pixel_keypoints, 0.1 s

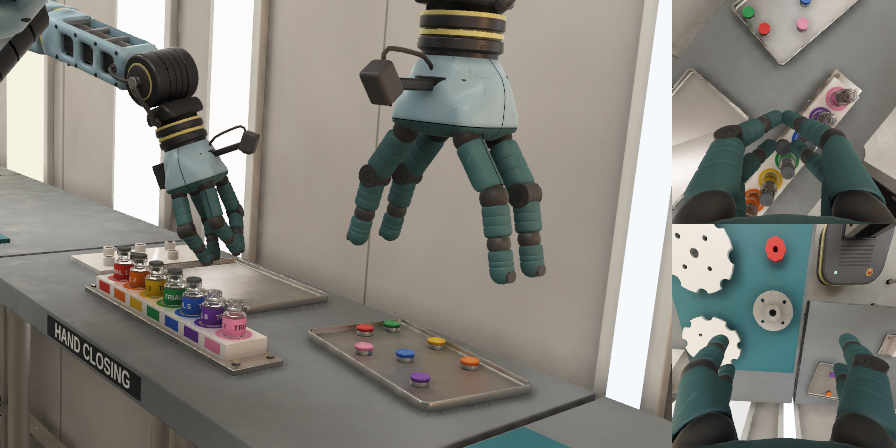R 77 13 609, -7 98 18, -70 -18 69, 112, tips 19 -66 131, 19 66 131, -19 66 131, -19 -66 131. L -142 29 1037, 32 94 10, -19 17 -97, 0, tips 19 5 131, 19 -8 130, -19 -16 131, -19 15 131. Base. Camera 332, 7 -98 -18

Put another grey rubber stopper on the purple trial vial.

R620278500680554500538501500 L357410444387558441393553442t500497499i500503499m500504498r500495498 B500500500
